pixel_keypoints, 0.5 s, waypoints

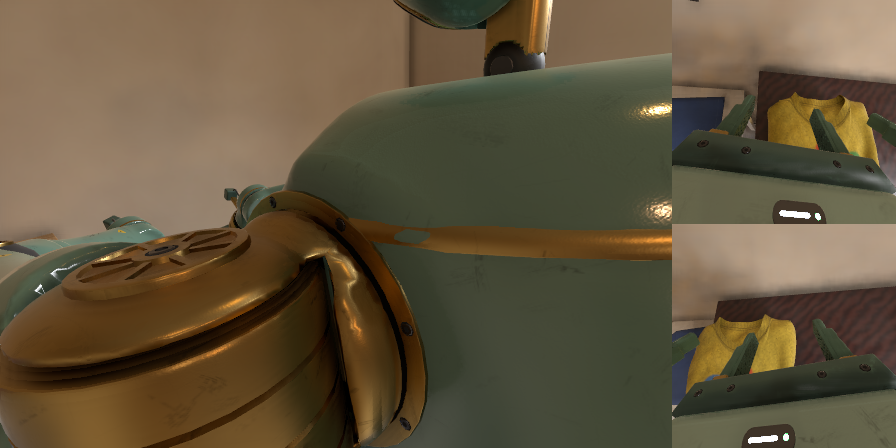R -269 73 909, -55 52 65, 59 -31 75, 77. L -402 123 793, -37 44 82, 83 -25 51, 77. Base. Camera 487, -6 -94 -35

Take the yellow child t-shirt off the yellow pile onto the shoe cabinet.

R404511513367559513399536512 L302562515328578514279600515 B500500500
